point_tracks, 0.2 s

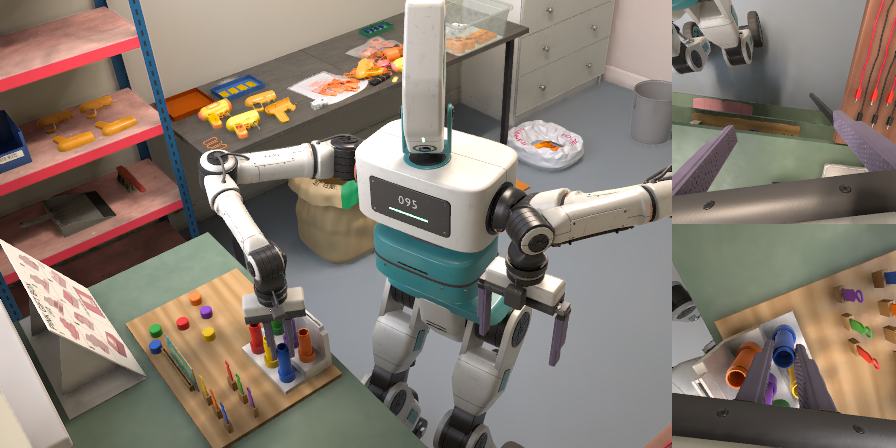R -119 287 1570, 9 80 59, -99 14 -4, 27. L 338 218 1295, 9 80 60, 79 31 -53, 128. Base. Camera 1259, -9 -80 -60
0: (274.5, 311.8, 1.499)
1: (292.3, 349.1, 1.571)
2: (271.4, 352.1, 1.569)
10: (522.3, 293.0, 1.223)
11: (555.8, 357.5, 1.255)
12: (481.8, 325.3, 1.334)
base: (0.000, 0.000, 0.000)

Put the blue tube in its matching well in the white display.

0: (275.1, 316.2, 1.507)
1: (291.3, 353.4, 1.579)
2: (273.1, 356.0, 1.577)
10: (522.3, 293.3, 1.223)
11: (555.8, 357.7, 1.255)
12: (481.8, 325.6, 1.334)
